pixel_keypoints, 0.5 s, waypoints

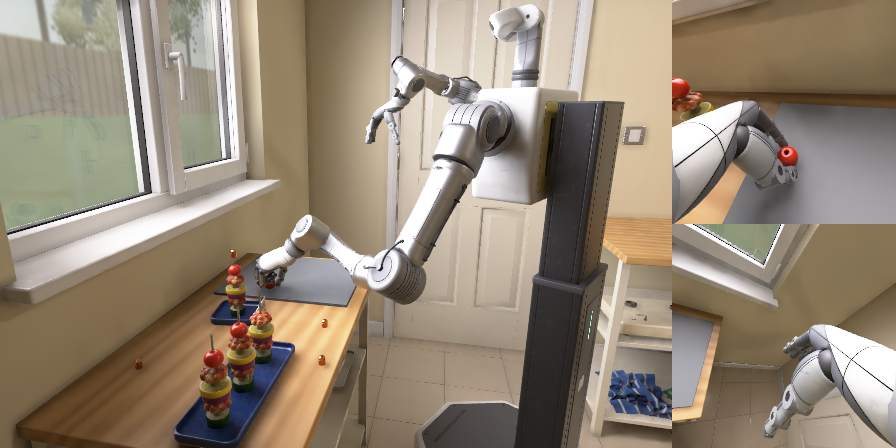R 165 -298 1541, 1 97 26, -73 -17 67, 104, tips 9 -10 133, 25 112 135, 7 113 135, -11 113 131. L -204 179 1312, -13 78 62, 94 -9 32, 19, tips 14 -25 134, 16 -72 136, 7 -47 80, -11 -44 71. Base. Camera 536, -1 -97 -26

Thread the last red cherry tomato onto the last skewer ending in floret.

R546323500 L434540498436582496429584501t501487498i501512497m500500496r500500496 B500500500
